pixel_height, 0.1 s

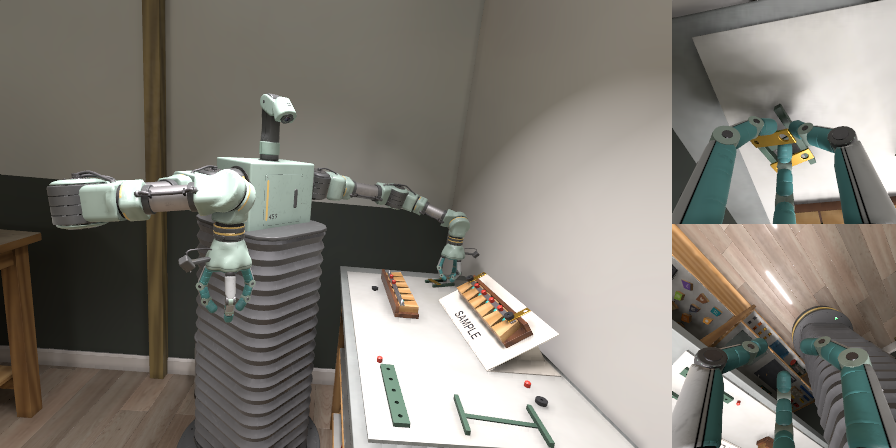R -194 346 698, 0 100 0, -36 0 93, 44, tips 0 -30 147, 26 15 146, -26 15 147. L 525 503 1459, 0 100 0, 37 0 -93, 18, tips 0 15 145, 16 -8 145, -16 -8 146. Base. Camera 547, 2 21 98, 100 -9 0

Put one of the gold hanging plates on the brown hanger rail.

R226307201500500500501t500500500i500500500m500500500 L449275051500500500484t500498500i495502498m506502497 B500500500
